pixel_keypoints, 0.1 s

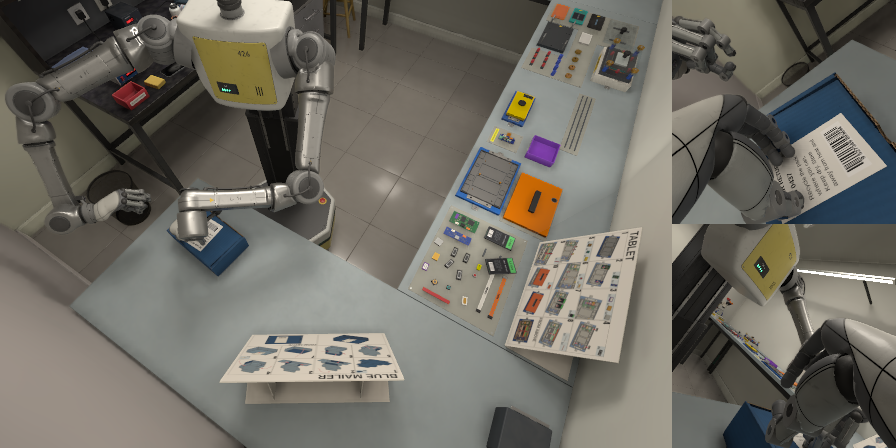R -634 -69 1113, 65 10 75, 65 -58 -48, 7, tips 17 34 122, 18 68 124, 7 47 80, -11 43 71. L -475 48 1120, 2 50 87, 86 44 -27, 37, tips 14 -24 134, 26 -77 136, 7 -76 135, -11 -43 71. Base. Camera 1092, 0 -49 -87

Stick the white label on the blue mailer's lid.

R272461500311471498313467502t500500500i501500499m500501499r500500500 L344499504367532502352519505t500500500i500499500m499495502r500500500 B500500500
